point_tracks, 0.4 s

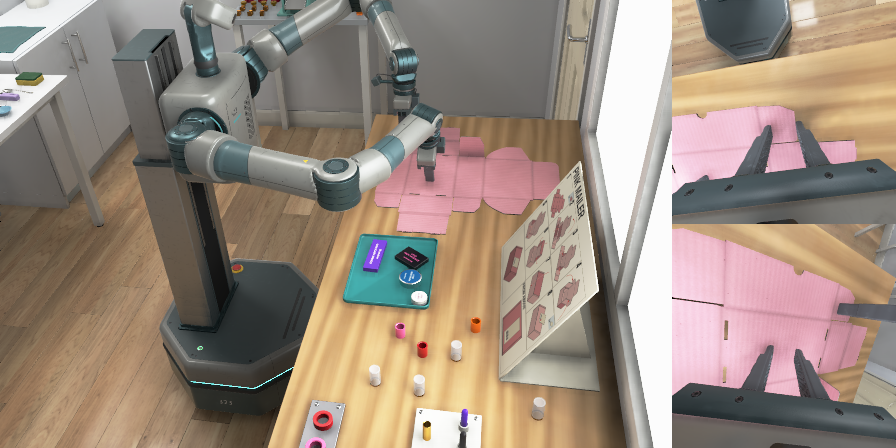R 271 -153 1959, 17 42 89, 14 -90 40, 39. L 211 -251 2113, 6 84 55, 21 -54 81, 44. Base. Camera 1104, -8 -79 -60
0: (427.4, 147.7, 1.852)
1: (428.8, 178.6, 1.947)
2: (430.6, 160.7, 1.970)
10: (403.1, 105.6, 2.048)
11: (404.6, 137.1, 2.139)
12: (402.0, 146.4, 2.087)
base: (0.000, 0.000, 0.000)

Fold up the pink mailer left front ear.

0: (427.3, 152.5, 1.863)
1: (428.2, 182.9, 1.959)
2: (430.1, 164.5, 1.983)
10: (403.1, 101.3, 2.031)
11: (404.4, 134.6, 2.117)
12: (401.8, 142.7, 2.067)
